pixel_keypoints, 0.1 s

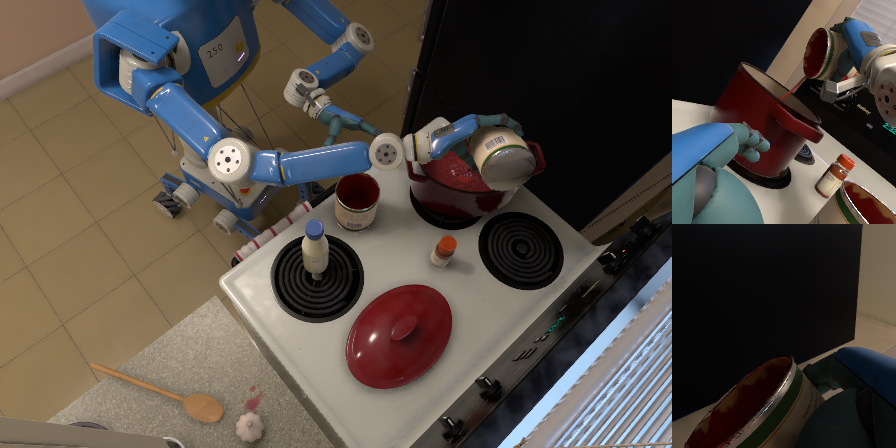R 324 -149 964, 89 40 22, 45 -68 -58, 93, tips 14 -9 124, 22 101 125, 4 99 126. L 39 -162 1145, 11 97 -23, -99 10 -7, 96, tips 15 33 108, 21 -127 109, 4 -128 111. Base. Camera 1048, 2 -44 -90

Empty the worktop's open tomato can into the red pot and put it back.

R609339502645409488675348505t501533503i499481503m501486499 L509328500493400500538394500t500500500i500501501m500500500 B500500500
